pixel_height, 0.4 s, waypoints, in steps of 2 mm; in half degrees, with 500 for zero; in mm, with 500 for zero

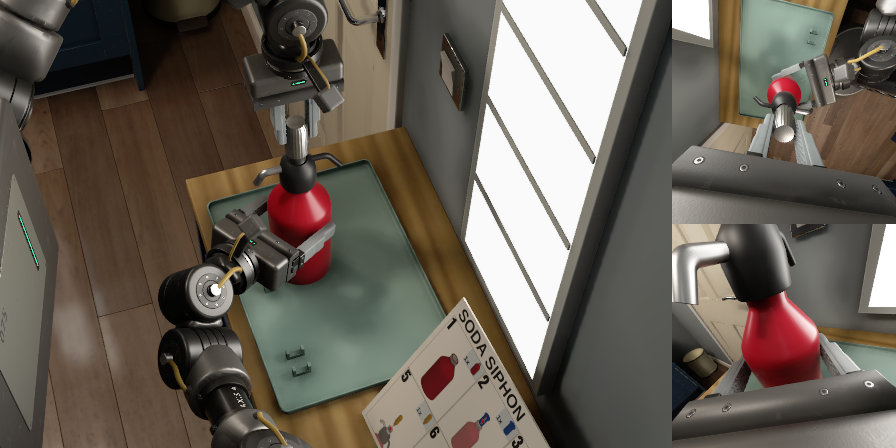R -49 1216 922, 60 21 77, 79 0 -62, 83. L -50 1041 922, 0 100 0, -96 0 -29, 29. Camera 2100, 0 80 60, 100 0 0

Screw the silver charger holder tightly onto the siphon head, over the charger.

R299213442500500500492 L295129529500603500497
